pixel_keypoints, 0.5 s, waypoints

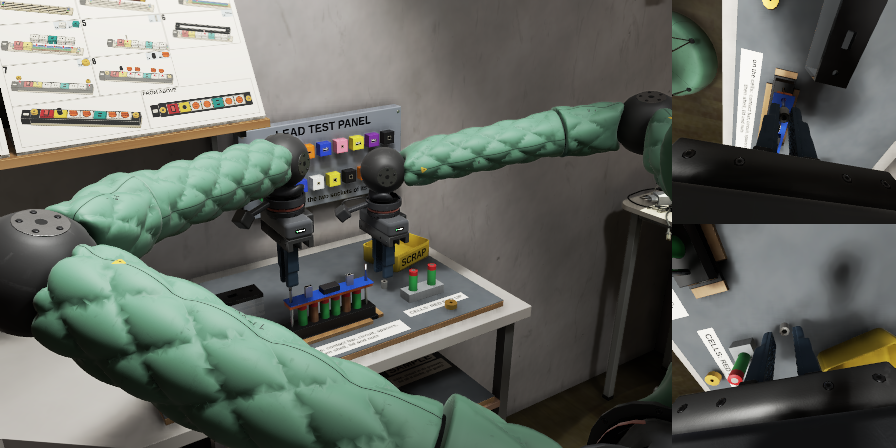R 96 90 1326, 3 92 38, -49 -32 81, 22. L -81 91 1128, 3 92 39, -49 -32 81, 12. Camera 656, -3 -92 -39

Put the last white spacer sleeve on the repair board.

R546475497552563497540552497 L448472494448564492455574496
